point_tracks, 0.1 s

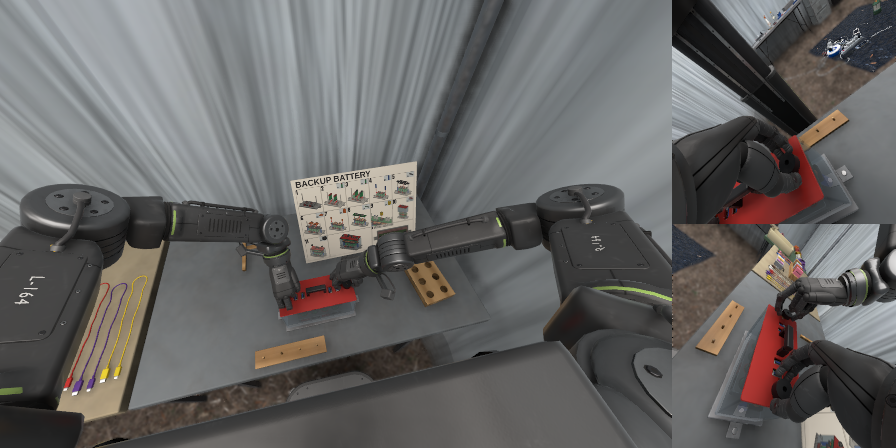R 29 168 637, 0 61 79, -99 -11 9, 26, tips 9 21 104, 21 60 105, 5 59 105, -9 36 47, -18 35 43. L -136 192 617, 0 60 80, -31 -76 57, 26, tips 13 -21 105, 21 -58 105, 5 -59 105, -9 -35 47, -18 -35 43. Base. Camera 754, 0 -61 -80
0: (347.4, 263.6, 0.542)
1: (354.0, 285.3, 0.635)
2: (337.5, 283.2, 0.639)
3: (0.009, 0.021, 0.104)
4: (0.021, 0.060, 0.105)
5: (0.005, 0.059, 0.105)
6: (-0.009, 0.036, 0.047)
7: (-0.018, 0.035, 0.043)
10: (274.6, 276.5, 0.521)
11: (282.3, 287.4, 0.630)
12: (285.5, 303.6, 0.604)
13: (0.013, -0.021, 0.105)
14: (0.021, -0.058, 0.105)
15: (0.005, -0.059, 0.105)
16: (-0.009, -0.035, 0.047)
17: (-0.018, -0.035, 0.043)
base: (0.000, 0.000, 0.000)

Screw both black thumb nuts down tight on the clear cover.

0: (348.1, 261.7, 0.543)
1: (354.7, 281.1, 0.640)
2: (337.9, 283.8, 0.636)
10: (274.3, 276.8, 0.520)
11: (279.6, 288.7, 0.628)
12: (288.0, 302.8, 0.605)
13: (0.013, -0.020, 0.104)
14: (0.021, -0.059, 0.105)
